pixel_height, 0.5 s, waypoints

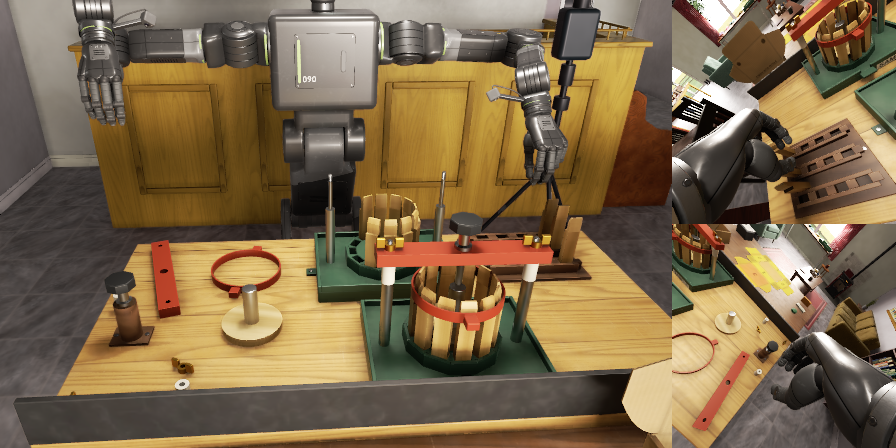R -437 297 1033, 0 100 0, 32 0 -95, 30, tips 15 24 124, 21 69 125, 4 69 125, -12 70 122, -28 72 109. L 456 459 1117, 0 100 0, -17 0 99, 19, tips 15 -30 125, 23 -64 126, 7 -64 125, -10 -40 66, -21 -39 59. Base. Camera 674, 0 46 89, 100 0 0

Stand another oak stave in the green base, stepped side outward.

R117114378500500500501t500500500i500499500l500500500 L564197159500512499501t500500500i500500500m500500500r500500500l500500500 B500500500
